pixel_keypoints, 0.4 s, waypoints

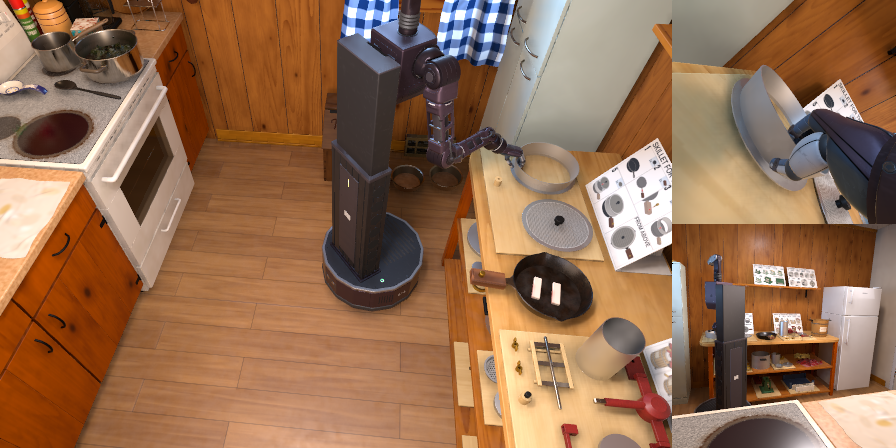R 739 -243 1893, 33 75 58, 94 -24 -24, 5, tips 13 29 104, 18 48 105, 4 45 106, -10 49 102, -23 51 92. Base. Camera 1352, 0 -64 -77

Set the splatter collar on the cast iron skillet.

R674374500676411499678411501t500505500i500495500m500497500r500492500l500495499 B500500500
